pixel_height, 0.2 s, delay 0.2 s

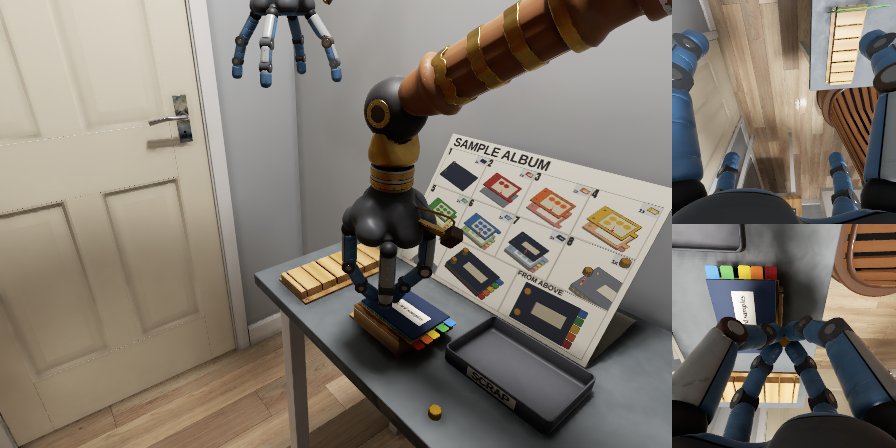R 75 388 536, 0 100 -1, -99 0 11, 10, tips 0 -14 177, 15 -1 178, 0 16 178, -16 -1 177. L -107 104 925, 0 100 0, 97 0 -23, 195, tips 0 110 179, 110 0 179, 0 -110 179, -110 0 179. Base. Camera 496, 0 45 89, 100 0 0

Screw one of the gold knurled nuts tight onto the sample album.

R374278108501468500490t500519488i471503480m501469478r529502480 L284071392 B500500500
